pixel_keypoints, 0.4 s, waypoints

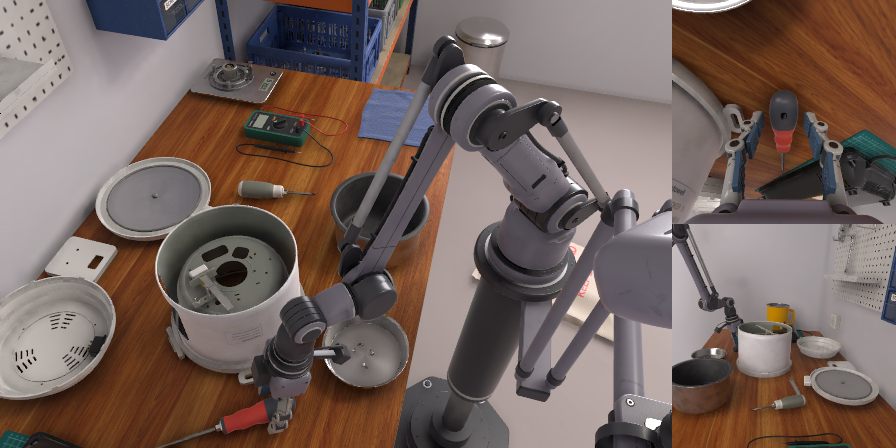R -104 293 859, -25 70 66, 31 71 -63, 54. Camera 868, 0 -66 -75

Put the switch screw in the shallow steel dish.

R445663427427702433443760438
